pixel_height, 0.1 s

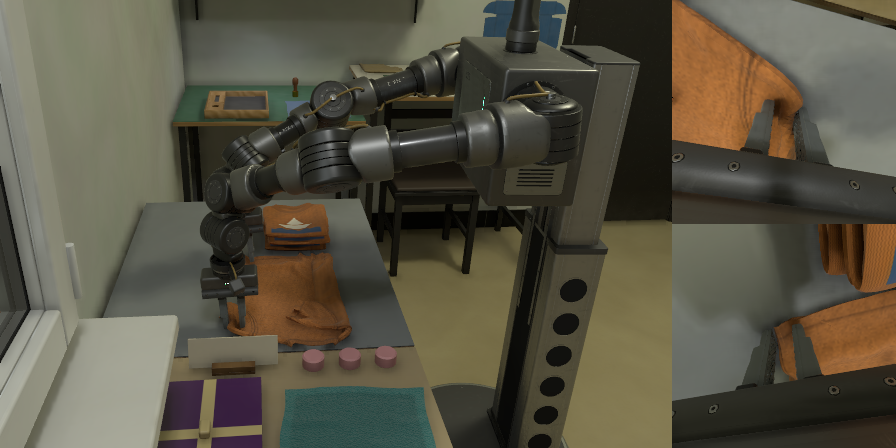R -202 756 1378, 11 99 1, 99 -11 11, 19. L -190 757 1101, 5 100 1, -99 5 -12, 22. Base. Camera 770, 1 43 90, 100 -3 0

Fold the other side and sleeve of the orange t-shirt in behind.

R246257011500500499492 L236321011500500500490 B500500500
